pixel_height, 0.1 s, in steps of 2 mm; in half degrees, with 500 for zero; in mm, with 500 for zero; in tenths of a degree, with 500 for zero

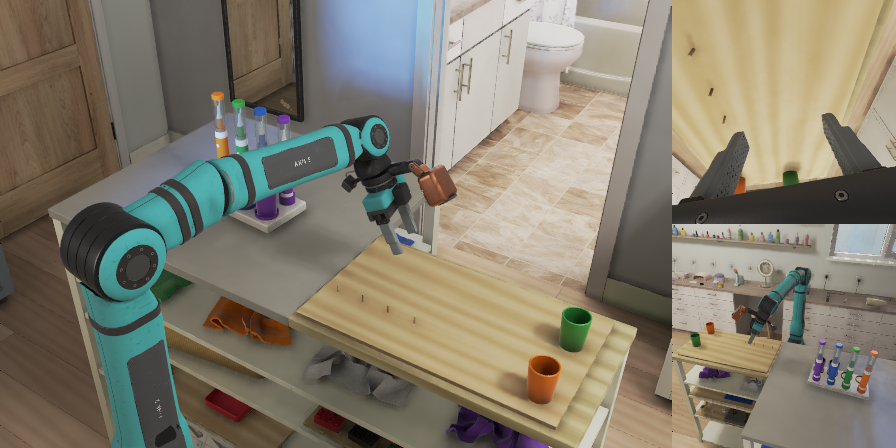R 128 850 1251, 38 91 -18, 42 0 91, 72. Base. Camera 1856, -1 55 84, 100 1 0

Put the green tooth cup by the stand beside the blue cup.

R438249501500500499500 B500500500
